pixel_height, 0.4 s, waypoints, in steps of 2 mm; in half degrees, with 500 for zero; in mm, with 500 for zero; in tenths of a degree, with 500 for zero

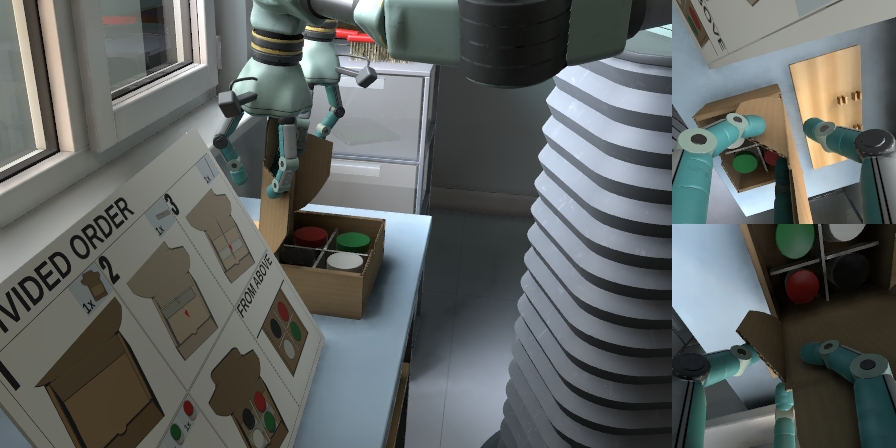R -48 297 967, -14 99 1, -84 -11 -52, 40, tips 0 -29 146, 23 13 146, -24 15 147. L -84 296 805, -12 99 6, -99 -11 -6, 40, tips 0 28 147, 26 -13 147, -23 -13 146. Base. Camera 1199, 1 41 91, 100 -2 0

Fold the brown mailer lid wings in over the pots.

R312148448498474510488t500504500i497499499m505497498 L287177449516527506501t500500500i496495499m497501500 B500500500
